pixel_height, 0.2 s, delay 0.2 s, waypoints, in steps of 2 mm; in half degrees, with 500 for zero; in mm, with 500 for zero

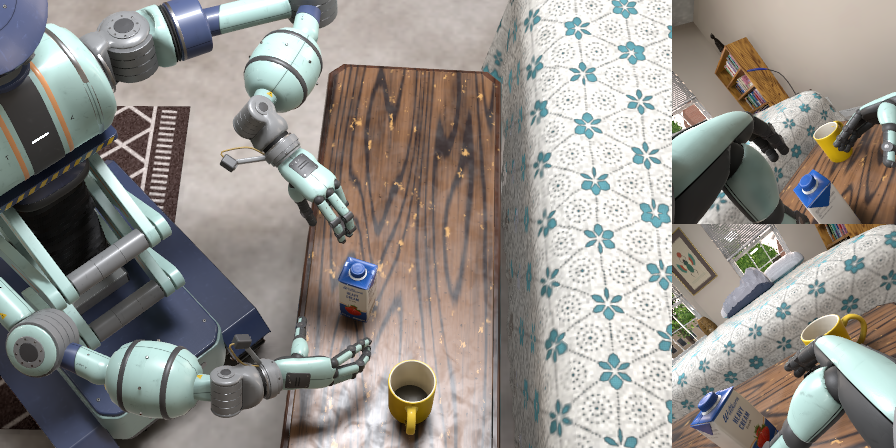R -37 1526 798, 36 37 86, 92 1 -39, 96, tips 15 -12 123, 21 105 124, 3 106 125, -12 107 122. L -45 1423 950, 31 90 -29, -66 43 62, 70, tips 15 -4 124, 24 -89 125, 6 -89 125, -10 -40 66. Camera 2126, -2 83 56, 100 2 0

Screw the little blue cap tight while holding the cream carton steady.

done
